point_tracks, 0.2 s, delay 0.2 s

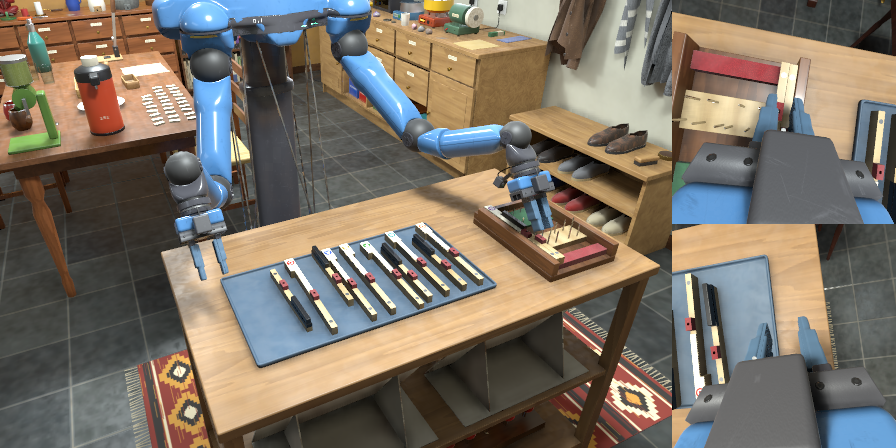R -254 99 1087, 29 95 -5, -90 25 -37, 34. L 496 2 1261, 27 96 -7, -91 23 -33, 18. Base. Camera 775, -2 -85 -52
0: (196.4, 215.3, 1.094)
1: (225.3, 266.8, 1.097)
2: (199.5, 274.3, 1.077)
10: (526.6, 176.2, 1.269)
11: (535.1, 225.7, 1.254)
12: (547.6, 221.9, 1.267)
base: (0.000, 0.000, 0.000)

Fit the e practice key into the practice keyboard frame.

0: (196.3, 215.4, 1.094)
1: (225.1, 266.9, 1.097)
2: (199.4, 274.4, 1.077)
10: (499.3, 176.2, 1.254)
11: (504.9, 227.1, 1.237)
12: (523.1, 221.7, 1.255)
